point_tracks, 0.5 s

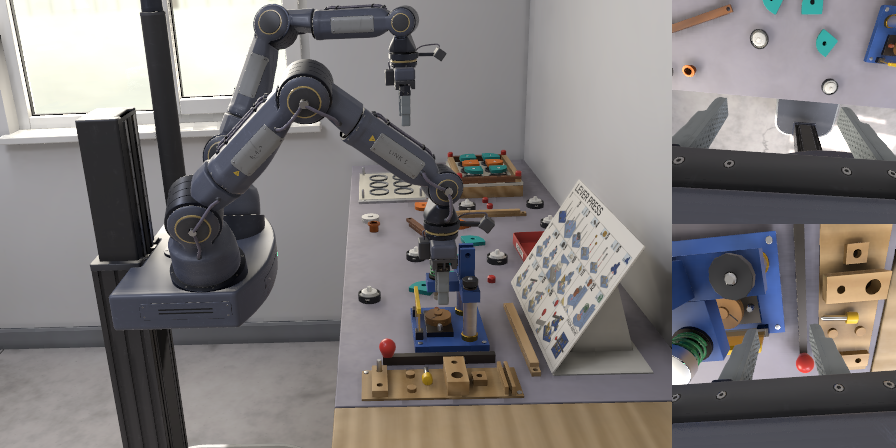R 211 135 1432, 5 94 34, -4 34 -94, 50. L 167 -264 1753, 5 94 34, -4 34 -94, 110. Base. Camera 772, -5 -94 -34
0: (440.7, 234.8, 1.391)
1: (439.1, 283.5, 1.464)
2: (442.6, 298.7, 1.399)
10: (402.8, 65.0, 1.712)
11: (405.1, 120.5, 1.692)
12: (402.2, 109.7, 1.814)
base: (0.000, 0.000, 0.000)

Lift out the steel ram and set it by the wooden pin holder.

0: (439.0, 186.4, 1.398)
1: (437.4, 237.3, 1.472)
2: (440.7, 250.2, 1.407)
10: (402.6, 65.0, 1.712)
11: (405.0, 120.4, 1.692)
12: (402.1, 109.6, 1.814)
